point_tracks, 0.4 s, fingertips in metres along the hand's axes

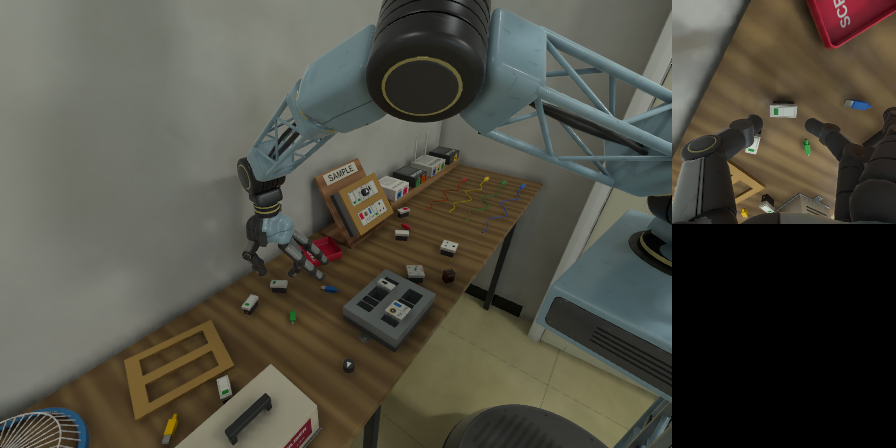R -157 121 859, 3 85 52, 99 3 -10, 57, tips 0 -41 176, 30 124 157, 0 39 178, -30 122 159. Camera 1431, -2 -85 -53
0: (269.9, 230.8, 0.796)
1: (261.7, 268.0, 0.863)
2: (290.1, 269.3, 0.855)
3 thumb: (0.000, -0.041, 0.176)
4 index: (0.030, 0.124, 0.157)
5 middle: (0.000, 0.039, 0.178)
6 ring: (-0.030, 0.122, 0.159)

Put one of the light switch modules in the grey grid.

0: (269.9, 232.1, 0.798)
1: (261.5, 269.0, 0.865)
2: (289.8, 270.5, 0.857)
6 ring: (-0.030, 0.125, 0.156)
